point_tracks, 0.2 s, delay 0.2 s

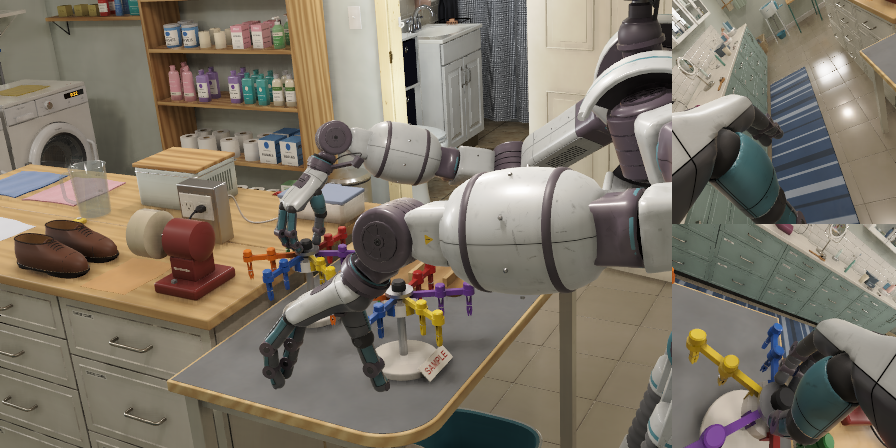R -71 40 2086, 9 93 36, -83 27 -49, 34, tips 21 31 153, 33 86 155, 9 85 154. L -8 208 1216, 9 93 35, 94 3 -35, 119, tips 21 14 152, 30 -130 154, 6 -130 154. Base. Camera 952, -9 -93 -35
0: (299.7, 192.1, 2.043)
1: (314.6, 236.9, 2.100)
2: (295.1, 243.2, 2.073)
3: (0.021, 0.031, 0.153)
4: (0.033, 0.086, 0.155)
5: (0.009, 0.085, 0.154)
10: (320.1, 295.2, 1.174)
11: (377.1, 378.9, 1.192)
12: (282.5, 369.6, 1.240)
13: (0.021, 0.014, 0.152)
14: (0.030, -0.130, 0.154)
15: (0.006, -0.130, 0.154)
base: (0.000, 0.000, 0.000)

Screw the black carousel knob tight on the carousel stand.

0: (298.9, 190.9, 2.046)
1: (306.3, 234.9, 2.112)
2: (302.3, 243.4, 2.062)
3: (0.021, 0.030, 0.153)
4: (0.034, 0.086, 0.155)
5: (0.009, 0.086, 0.154)
10: (319.8, 295.6, 1.174)
11: (376.9, 379.3, 1.191)
12: (282.3, 370.0, 1.239)
